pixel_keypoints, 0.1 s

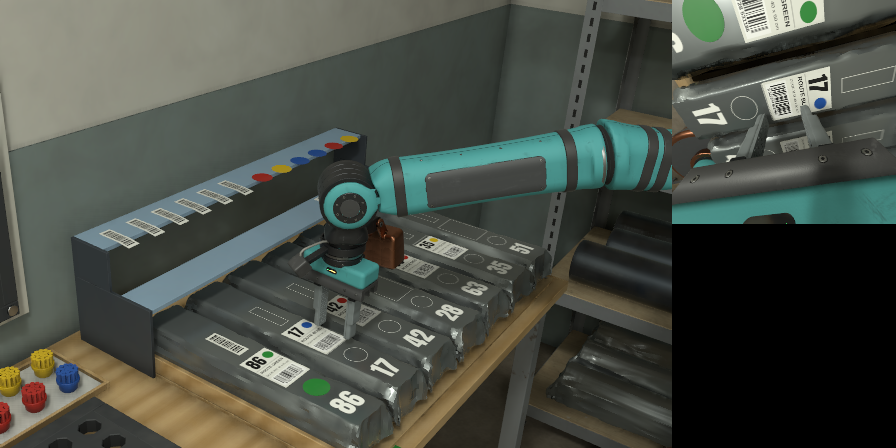R -2 157 1265, -8 89 45, -82 -32 48, 46. Camera 782, 5 -90 -43

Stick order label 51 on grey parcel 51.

R528506529524607539500586530
